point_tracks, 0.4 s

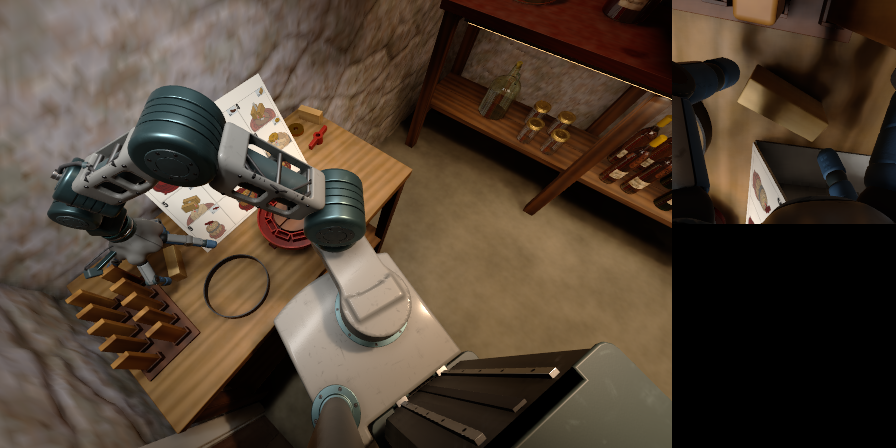R -438 88 716, 2 47 88, -25 -85 46, 103, tips 0 -61 158, 124 0 138, 0 61 157, -124 0 138. Base. Camera 738, 0 -47 -88
0: (134.3, 237.5, 0.610)
1: (164.4, 279.6, 0.688)
2: (165.8, 236.2, 0.744)
3: (0.000, -0.061, 0.158)
4: (0.124, 0.000, 0.138)
5: (0.000, 0.061, 0.157)
6: (-0.124, 0.000, 0.138)
base: (0.000, 0.000, 0.000)

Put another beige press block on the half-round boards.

0: (141.2, 242.0, 0.631)
1: (169.6, 282.3, 0.709)
2: (170.6, 239.9, 0.765)
6: (-0.123, 0.000, 0.138)
